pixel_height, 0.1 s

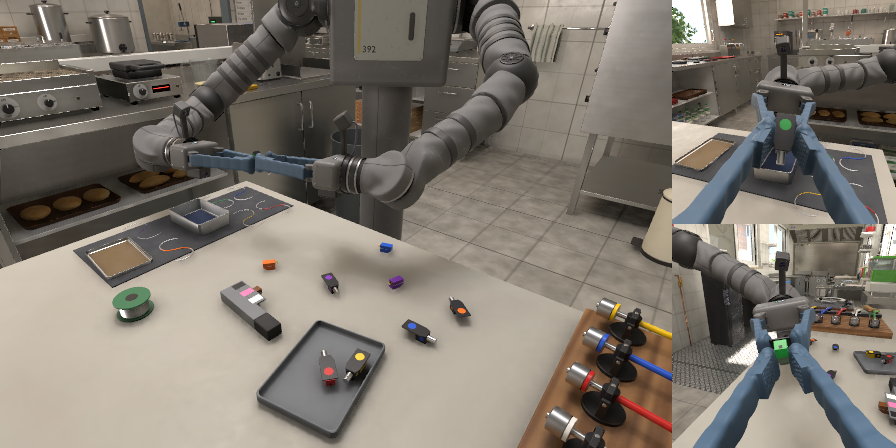R -163 258 732, 92 0 -40, -40 -17 -90, 10. L -132 251 720, -92 0 40, 39 18 90, 18. Camera 415, 0 47 88, 100 1 0

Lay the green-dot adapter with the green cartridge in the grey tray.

R252163157500500500518 L266161164500500500482
